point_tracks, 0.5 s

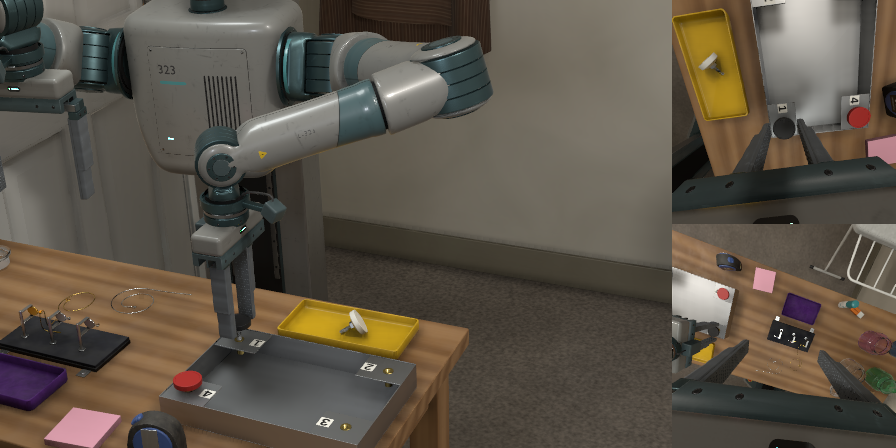R -415 -54 1578, 5 90 43, -96 -7 26, 128. L -145 141 1647, 5 90 43, -40 42 -82, 49. Camera 904, -5 -90 -43
0: (26.0, 104.1, 1.526)
1: (88.3, 187.8, 1.559)
2: (-5.9, 181.5, 1.597)
10: (228.9, 245.9, 1.595)
11: (225.0, 330.2, 1.619)
12: (247.2, 307.4, 1.675)

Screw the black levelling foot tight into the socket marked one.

0: (25.7, 104.0, 1.526)
1: (88.1, 187.7, 1.559)
2: (-6.1, 181.5, 1.597)
10: (229.0, 246.0, 1.594)
11: (252.7, 326.1, 1.625)
12: (220.8, 311.3, 1.668)
